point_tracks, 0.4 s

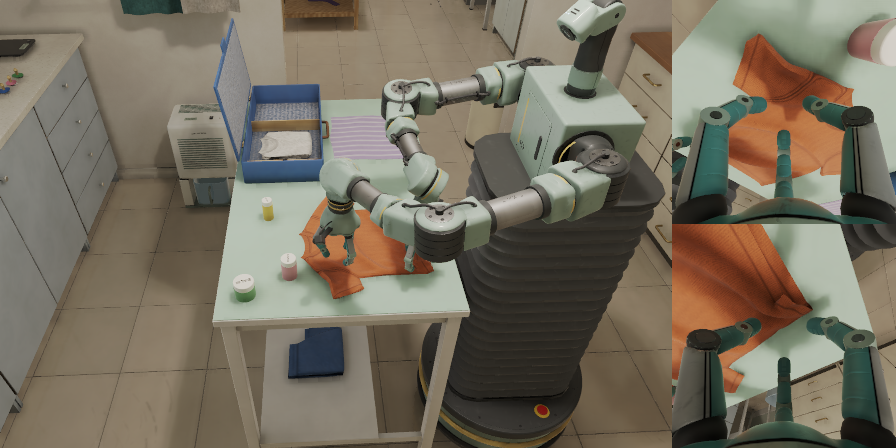R 206 84 1357, 1 75 66, 47 58 -67, 59, tips 0 -38 147, 33 19 147, -33 19 147. L 10 71 1341, 0 75 67, -100 -2 2, 47, tips 0 33 147, 27 -15 147, -27 -16 147. Base. Camera 1855, -1 -75 -66
0: (421.6, 220.5, 1.277)
1: (408.1, 246.6, 1.383)
2: (426.0, 266.3, 1.330)
3: (0.000, -0.038, 0.147)
4: (0.033, 0.019, 0.147)
5: (-0.033, 0.019, 0.147)
10: (339.3, 215.2, 1.261)
11: (325.6, 251.3, 1.341)
12: (352.5, 251.8, 1.340)
13: (0.000, 0.033, 0.147)
14: (0.027, -0.015, 0.147)
15: (-0.027, -0.016, 0.147)
base: (0.000, 0.000, 0.000)

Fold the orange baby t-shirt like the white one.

0: (421.5, 220.5, 1.277)
1: (408.0, 246.7, 1.383)
2: (425.9, 266.4, 1.330)
3: (0.000, -0.038, 0.146)
10: (339.5, 224.0, 1.248)
11: (324.4, 259.9, 1.328)
12: (354.1, 260.5, 1.327)
13: (0.000, 0.035, 0.147)
14: (0.030, -0.017, 0.146)
15: (-0.030, -0.018, 0.146)
